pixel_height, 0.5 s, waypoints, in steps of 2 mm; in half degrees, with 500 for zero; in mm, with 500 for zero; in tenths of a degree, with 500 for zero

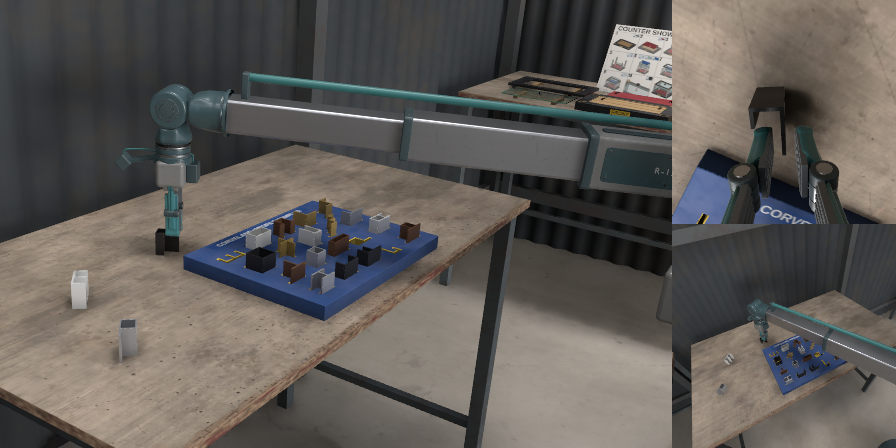R -269 562 1414, 0 100 0, 1 0 100, 16. Base. Camera 1465, 2 36 93, 100 -6 0

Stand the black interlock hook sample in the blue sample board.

R173231445500500500484
